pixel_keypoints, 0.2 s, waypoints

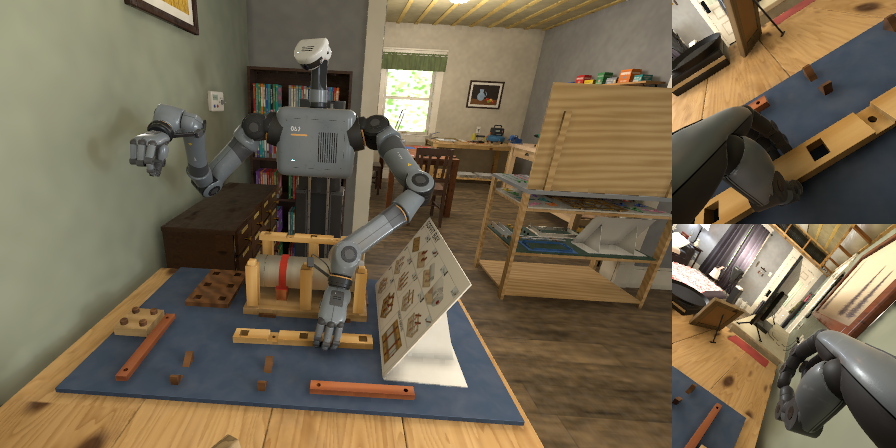R -470 -121 838, -4 100 -8, 4 -8 -100, 0, tips 16 40 107, 24 51 108, 6 44 69, -13 41 61. L -39 293 858, -22 88 42, 5 -42 91, 32, tips 17 -21 124, 26 -70 125, 6 -70 125, -15 -69 121. Base. Camera 1322, 5 -94 -34

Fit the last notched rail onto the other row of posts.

R320359500t500501499i500498499m500500500r500500500 L494613501485659493483674511t503469490i499516495m500508497r500504499 B500500500
